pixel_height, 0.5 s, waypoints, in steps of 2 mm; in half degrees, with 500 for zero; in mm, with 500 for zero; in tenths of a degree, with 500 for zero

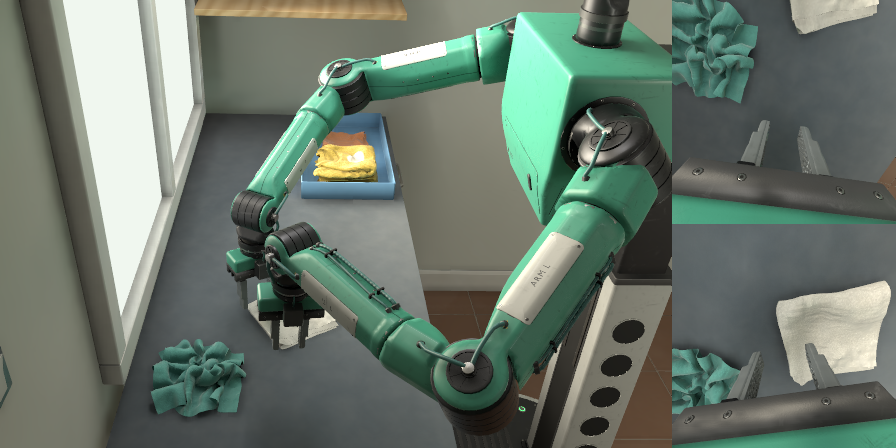R -132 929 1111, 0 100 -4, 85 2 52, 52. L -55 849 899, -5 100 4, 99 4 16, 35. Base. Camera 1782, 2 55 83, 100 -3 0

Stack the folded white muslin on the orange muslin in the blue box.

R260301425505501500500 L288354470495514494500 B500500500
